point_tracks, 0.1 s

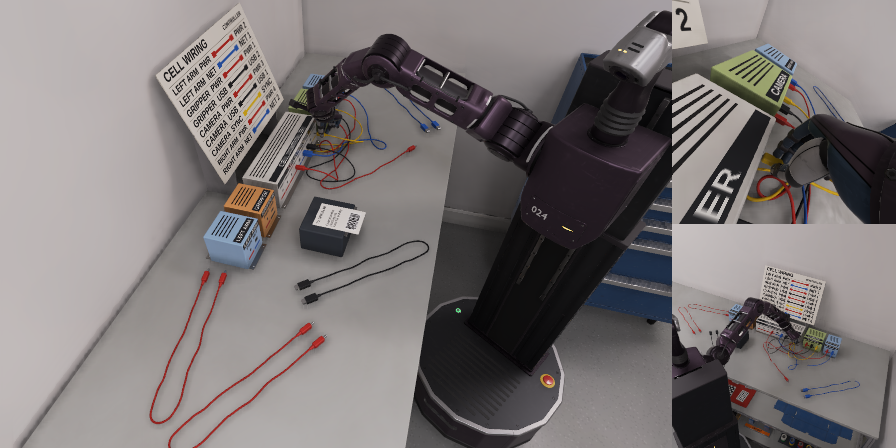R -39 -283 1321, -14 63 77, 42 -66 62, 5, tips 12 30 104, 19 48 105, 5 49 105, -9 36 47, -18 35 43. Base. Camera 831, 0 -68 -73
0: (327.1, 98.4, 1.229)
1: (320.6, 133.6, 1.314)
2: (324.2, 129.2, 1.329)
3: (0.012, 0.030, 0.104)
4: (0.019, 0.048, 0.105)
5: (0.005, 0.049, 0.105)
6: (-0.009, 0.036, 0.047)
7: (-0.018, 0.035, 0.043)
base: (0.000, 0.000, 0.000)

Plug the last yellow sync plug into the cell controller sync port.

0: (325.5, 98.6, 1.230)
1: (319.5, 133.3, 1.316)
2: (322.3, 129.9, 1.328)
3: (0.016, 0.056, 0.091)
4: (0.017, 0.033, 0.099)
5: (0.004, 0.037, 0.099)
6: (-0.009, 0.036, 0.048)
